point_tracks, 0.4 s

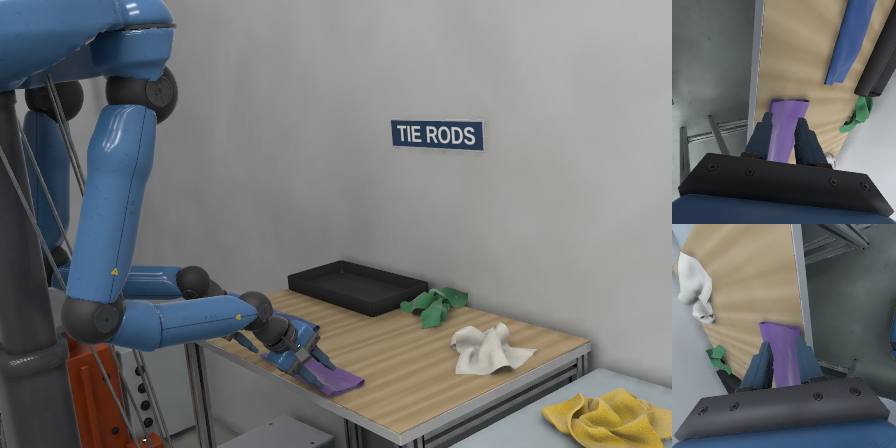R -28 303 1580, 57 63 53, -56 77 -31, 33. L -180 267 1793, 57 63 53, 55 -77 32, 33. Base. Camera 1544, -9 -97 -22
0: (285.2, 340.3, 1.516)
1: (328.4, 361.8, 1.588)
2: (313.7, 383.6, 1.572)
10: (222.9, 309.5, 1.730)
11: (263.3, 329.8, 1.802)
12: (249.9, 348.6, 1.785)
base: (0.000, 0.000, 0.000)

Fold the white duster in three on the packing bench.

0: (303.7, 305.0, 1.528)
1: (338.6, 340.9, 1.593)
2: (318.8, 359.6, 1.567)
10: (238.4, 279.5, 1.744)
11: (271.1, 312.1, 1.808)
12: (253.5, 327.6, 1.784)
